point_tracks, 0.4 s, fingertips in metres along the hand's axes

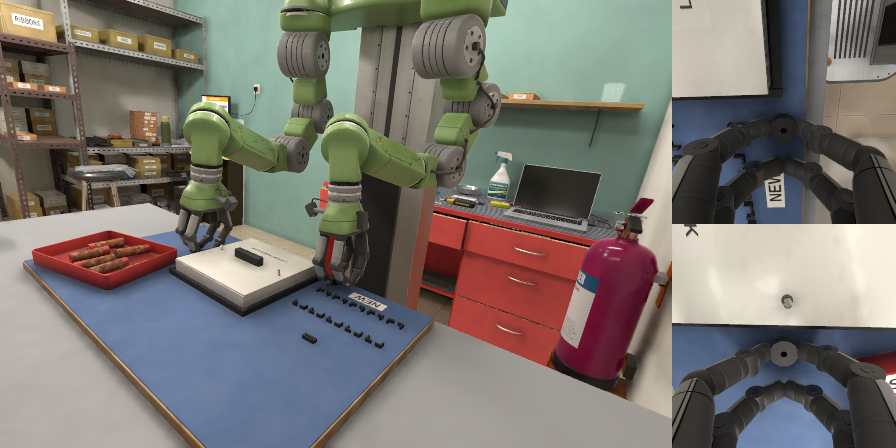R -284 50 739, -16 93 33, -56 19 -81, 17, tips 19 -16 146, 18 17 146, -18 5 142, -18 -6 142. L 12 103 648, -2 97 23, 64 -17 75, 17, tips 19 16 146, 18 -17 146, -18 -5 142, -18 6 142. Base. Camera 314, 9 -96 -28
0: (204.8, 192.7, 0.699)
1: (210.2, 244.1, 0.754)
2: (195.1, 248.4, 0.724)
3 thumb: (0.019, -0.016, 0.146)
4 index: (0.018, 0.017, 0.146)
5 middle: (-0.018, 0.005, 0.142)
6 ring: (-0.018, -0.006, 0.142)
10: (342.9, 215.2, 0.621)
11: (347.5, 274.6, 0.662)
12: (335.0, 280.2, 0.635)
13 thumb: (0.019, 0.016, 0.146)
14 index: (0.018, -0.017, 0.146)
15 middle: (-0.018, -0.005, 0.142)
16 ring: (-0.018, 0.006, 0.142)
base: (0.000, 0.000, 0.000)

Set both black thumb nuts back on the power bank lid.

0: (204.4, 182.9, 0.693)
1: (206.9, 236.2, 0.742)
2: (197.7, 238.6, 0.724)
3 thumb: (0.019, 0.000, 0.139)
4 index: (0.018, -0.006, 0.136)
5 middle: (-0.018, -0.006, 0.137)
6 ring: (-0.018, 0.006, 0.137)
10: (343.8, 204.3, 0.615)
11: (346.0, 265.9, 0.651)
12: (338.3, 269.1, 0.634)
13 thumb: (0.019, -0.002, 0.138)
14 index: (0.018, 0.007, 0.135)
15 middle: (-0.018, 0.007, 0.135)
16 ring: (-0.018, -0.007, 0.135)
